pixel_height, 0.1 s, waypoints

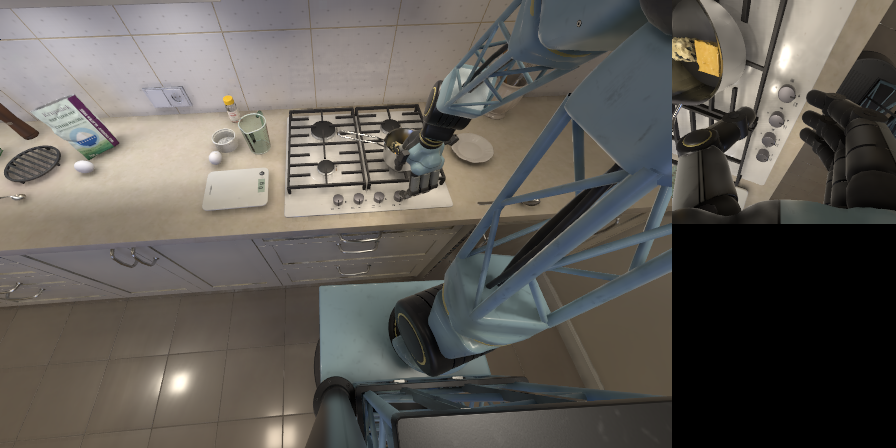R 217 598 494, -5 99 13, 36 14 -92, 64, tips 0 -52 176, 30 38 179, 0 36 178, -30 36 178. Base. Camera 713, 0 87 49, 100 0 0

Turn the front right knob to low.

R404183090500522500486t500512500i500496500m500496500r500496500 B500500501
